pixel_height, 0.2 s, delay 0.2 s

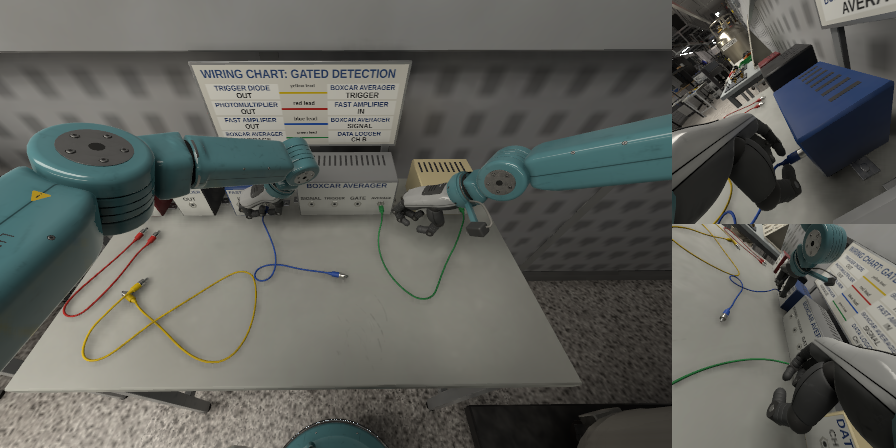R 173 441 367, 2 100 2, -81 1 58, 7, tips 18 32 107, 18 63 108, 6 44 74. L -180 477 438, -1 99 16, 100 0 8, 7, tips 18 -31 107, 18 -63 108, 7 -43 72. Base. Head 0 49. Camera 516, 0 76 65, 100 0 0

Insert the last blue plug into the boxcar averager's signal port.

R402232073500517500501t500500500i500500500m499500501 L264215037500500500501t500500500i500500500m500500502 B500500500
